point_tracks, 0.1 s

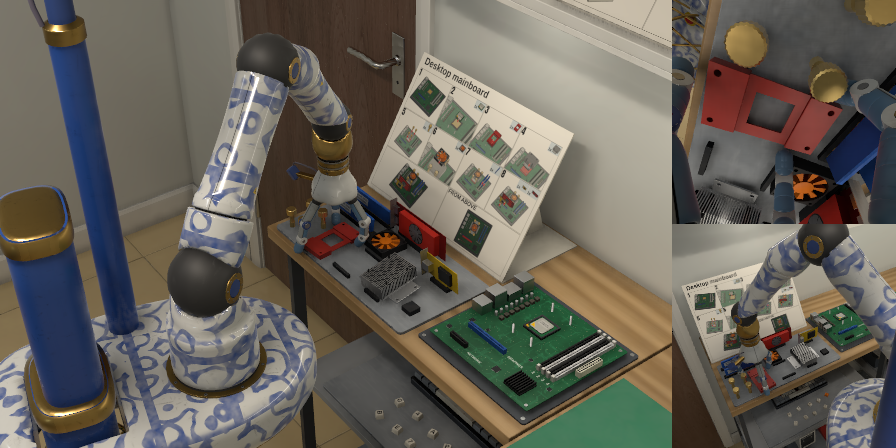R 0 18 2049, 3 82 57, 86 -31 40, 105, tips 0 -83 146, 42 24 146, -42 25 146. Base. Camera 1212, -4 -82 -57
0: (333.0, 180.2, 1.981)
1: (307.2, 242.5, 2.024)
2: (362.4, 222.4, 2.074)
3: (0.000, -0.083, 0.146)
4: (0.042, 0.024, 0.146)
5: (-0.042, 0.025, 0.146)
base: (0.000, 0.000, 0.000)

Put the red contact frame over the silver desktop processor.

0: (333.0, 180.2, 1.981)
1: (308.8, 242.0, 2.026)
2: (360.9, 223.0, 2.072)
3: (0.000, -0.079, 0.146)
4: (0.037, 0.021, 0.146)
5: (-0.037, 0.022, 0.146)
